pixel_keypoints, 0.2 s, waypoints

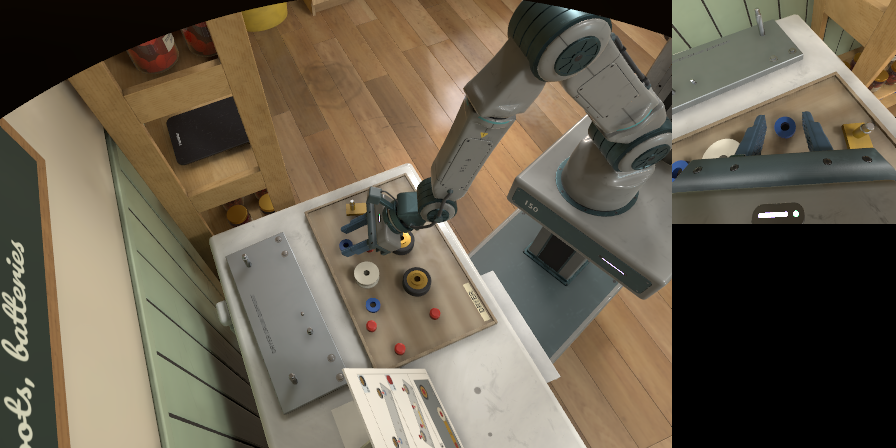R 26 35 998, -72 36 59, -2 -86 50, 46. Base. Camera 919, -8 -50 -86

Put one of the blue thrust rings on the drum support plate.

R554498512510547512509507511 B500500500
